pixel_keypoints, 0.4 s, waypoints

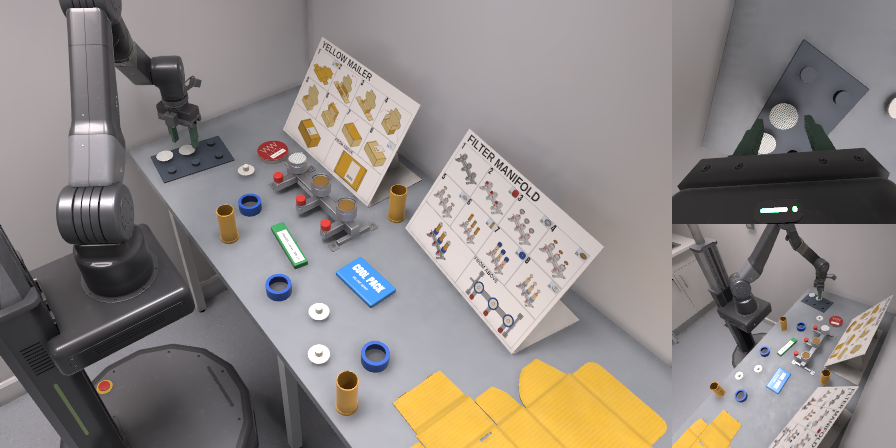R -432 -239 1692, 0 70 71, 91 29 -29, 58. Base. Camera 1087, 0 -70 -71

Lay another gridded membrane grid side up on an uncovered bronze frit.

R342332510339379510362389510 B500500500
